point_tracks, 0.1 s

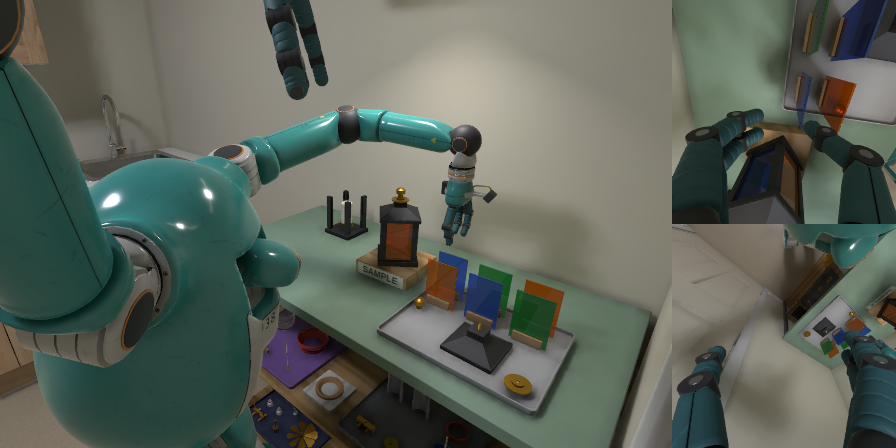R -31 -144 379, 25 90 37, 2 -38 92, 126, tips 0 -75 146, 12 74 147, -12 74 147. L 296 26 961, 4 90 44, -62 37 -69, 44, tips 0 31 145, 12 -30 147, -12 -30 146. Base. Camera 561, 0 -92 -38
0: (264.6, -66.9, 0.335)
1: (294.1, 79.0, 0.312)
2: (309.5, 74.1, 0.446)
3: (0.000, -0.075, 0.146)
4: (0.012, 0.074, 0.147)
5: (-0.012, 0.074, 0.147)
10: (458.5, 188.3, 0.908)
11: (448.4, 238.4, 0.939)
12: (458.8, 228.3, 0.984)
13: (0.000, 0.031, 0.145)
14: (0.012, -0.030, 0.147)
15: (-0.012, -0.030, 0.146)
base: (0.000, 0.000, 0.000)

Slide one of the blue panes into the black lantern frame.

0: (264.4, -67.0, 0.335)
1: (294.0, 78.9, 0.312)
2: (309.3, 74.0, 0.447)
10: (459.9, 197.1, 0.893)
11: (449.3, 247.7, 0.924)
12: (461.2, 237.5, 0.967)
